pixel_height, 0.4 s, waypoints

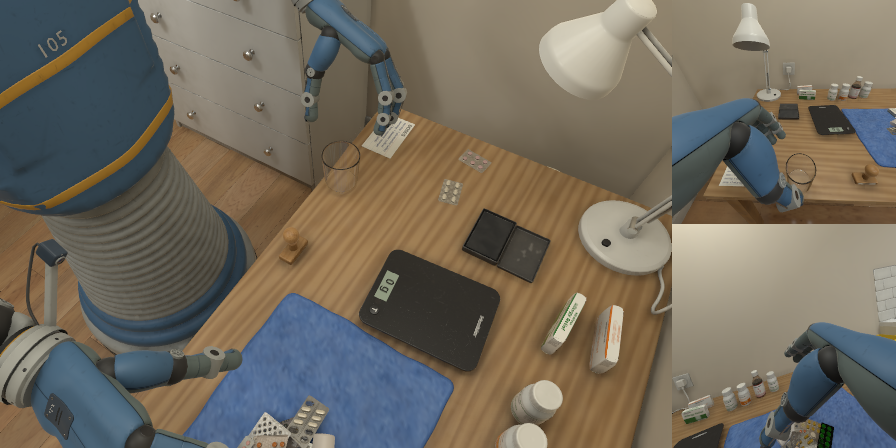R -121 579 122, 81 57 12, 39 -37 -84, 154, tips 26 -17 196, 37 167 199, 7 168 200, -22 168 194. L 9 655 701, -12 87 -47, -97 0 26, 116, tips 27 -4 198, 37 -146 200, 7 -146 200, -22 -147 194. Camera 809, -2 83 56, 100 2 0

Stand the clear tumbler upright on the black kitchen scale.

R241415230500500500500 L343135120500500500488t500494500i500507500m500507500r500507500
